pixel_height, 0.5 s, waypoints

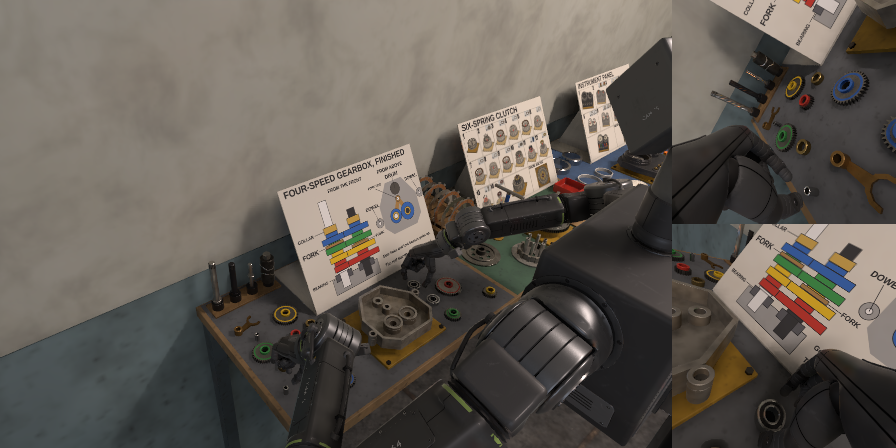R 221 800 917, -12 97 -21, -86 0 50, 25, tips 12 13 105, 13 65 105, 5 37 62, -8 34 55, -18 33 50. L -61 765 596, -21 97 -12, 49 0 -87, 6, tips 12 -26 104, 13 -52 105, 5 -37 62, -8 -34 55, -18 -33 50. Base. Camera 825, 2 57 82, 100 -3 0

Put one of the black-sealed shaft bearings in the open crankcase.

R413282014500500500499t500502500i500499500m500500499r500500500l500500500 L291373061500499500503t500502500i500498500m500501501r500500500l500500500 B500500500
